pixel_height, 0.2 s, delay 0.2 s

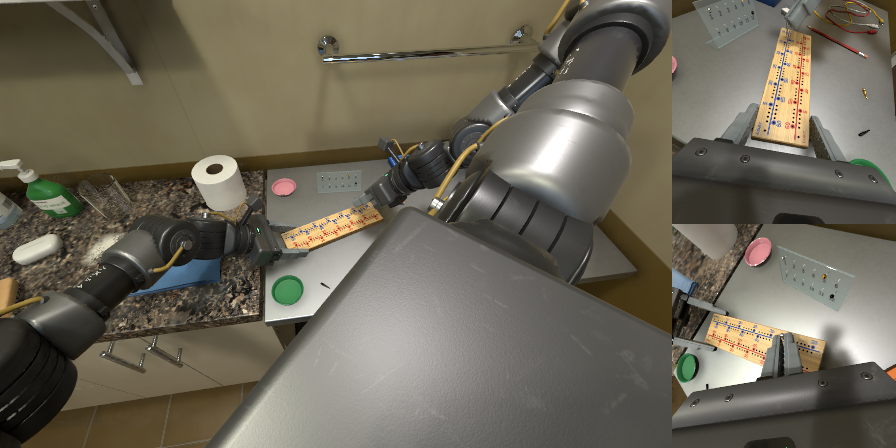R 58 510 480, -62 75 24, 56 21 80, 4. L -95 549 390, 74 56 37, 45 0 -89, 70. Camera 567, 0 78 62, 100 0 0

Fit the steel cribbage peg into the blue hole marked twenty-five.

R359204044526476497496 L295239017500500500490
